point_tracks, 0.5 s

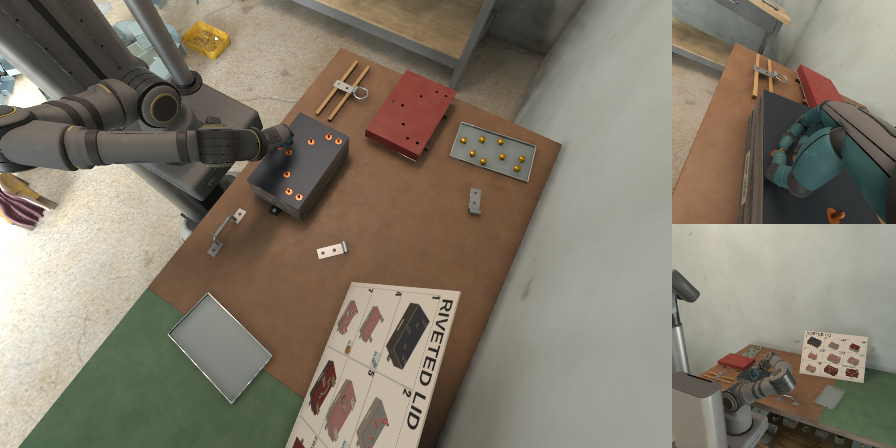R -132 -185 740, -5 9 99, 85 -53 9, 0, tips 15 30 90, 16 46 92, 6 36 57. Base. Camera 702, -1 -35 -94
0: (271.4, 124.6, 0.621)
1: (275.7, 147.1, 0.739)
2: (282.9, 142.8, 0.741)
3: (0.015, 0.030, 0.090)
4: (0.016, 0.046, 0.092)
5: (0.006, 0.036, 0.057)
base: (0.000, 0.000, 0.000)

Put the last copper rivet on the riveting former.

0: (271.5, 125.4, 0.622)
1: (274.6, 148.4, 0.740)
2: (284.3, 142.8, 0.743)
3: (0.015, 0.025, 0.090)
4: (0.015, 0.053, 0.092)
5: (0.006, 0.036, 0.059)
